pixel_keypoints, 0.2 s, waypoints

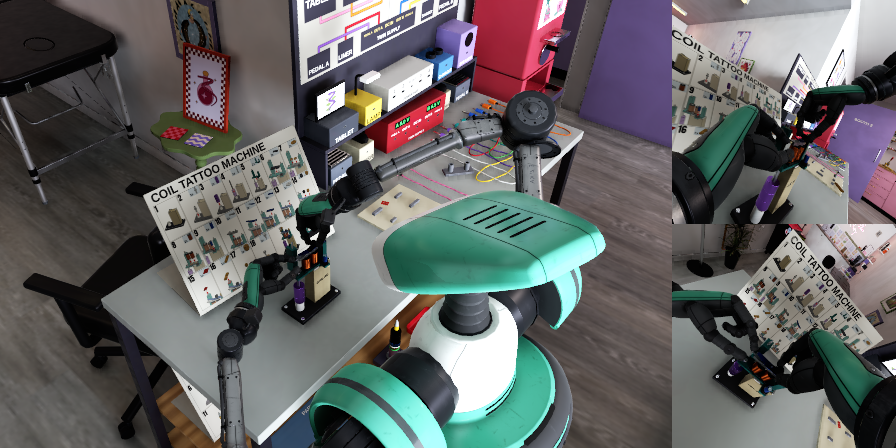R -49 36 1301, -3 75 66, -85 -36 37, 1, tips 11 35 125, 18 58 126, 6 44 72, -10 41 65, -21 41 57. L -93 88 1281, 79 -27 56, 47 85 -24, 1, tips 15 -35 125, 16 -59 125, 7 -44 74, -10 -40 66, -22 -39 60. Base. Camera 1950, 0 -76 -65

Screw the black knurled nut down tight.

R477459500480525501474521499t506504499i498497499m500500500r500500499l500500500 L407588500457565501454556499t500500500i500500500m500500500r500500499l500501499 B500500500
